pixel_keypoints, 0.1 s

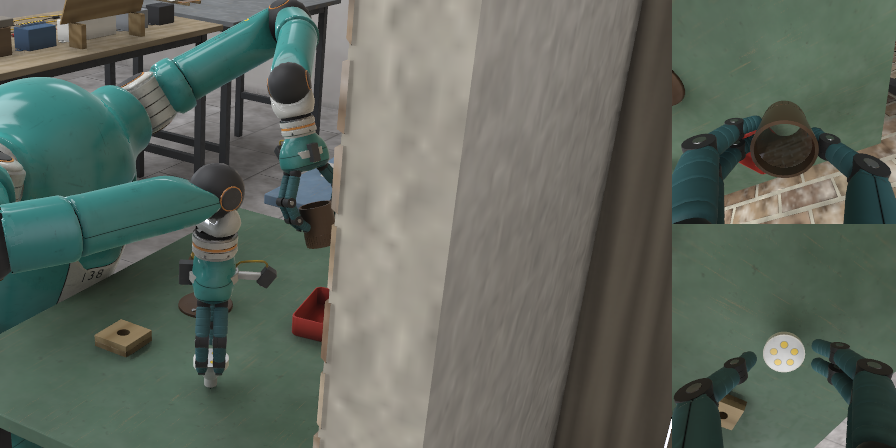R -172 173 1243, -8 92 38, 9 38 -92, 60, tips 0 -39 146, 12 38 147, -12 38 147. L -32 -10 1550, 20 96 21, 82 -28 49, 49, tips 0 35 145, 12 -31 146, -12 -32 146. Camera 1563, 7 -92 -38

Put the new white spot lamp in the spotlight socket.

R378581504377677501374717508t500505500i500495500m500495500 L466389500493484498467496502t500478495i500517496m500518495
